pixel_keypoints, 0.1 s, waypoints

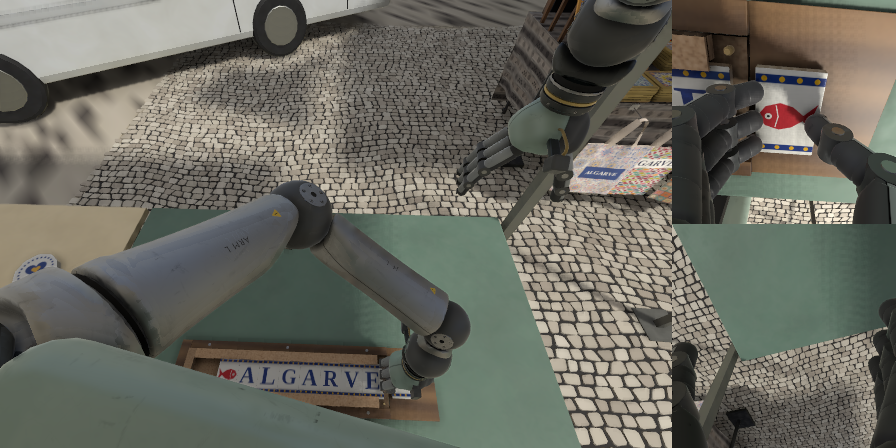R 285 -63 493, 0 60 80, -97 -19 15, 126, tips 0 -75 145, 23 74 147, 0 74 147, -23 74 147. L 154 360 699, -1 60 80, 100 4 -1, 30, tips 0 25 145, 23 -23 147, 0 -23 147, -23 -23 147. Base. Head 14 53. Camera 810, 0 -60 -80

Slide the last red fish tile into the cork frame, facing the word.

R713346500719453500626430500 L569714504566731504552731504t500481493i500510497m500510497r500510497 B500500500 E499500
